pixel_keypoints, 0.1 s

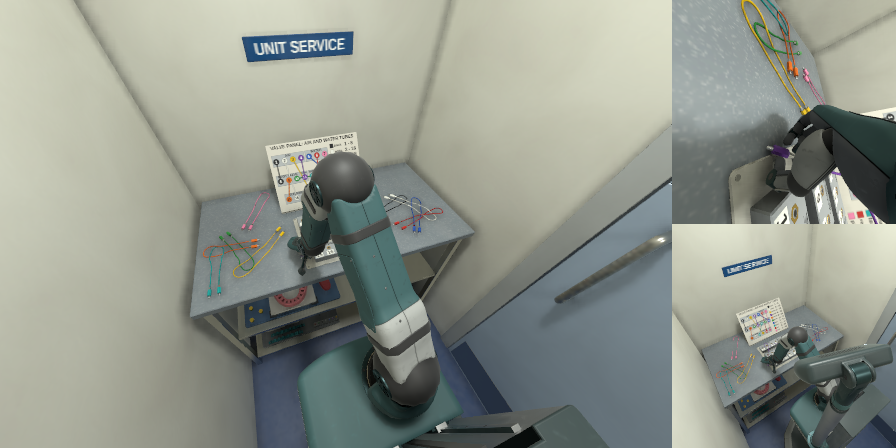R -130 115 898, 20 44 88, -82 -42 39, 12, tips 18 28 107, 17 67 108, 6 43 74. Base. Head -19 47. Camera 740, 0 -68 -73

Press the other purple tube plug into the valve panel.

R456525500469543503465539498t500502500i500498500m500500500 B500500500
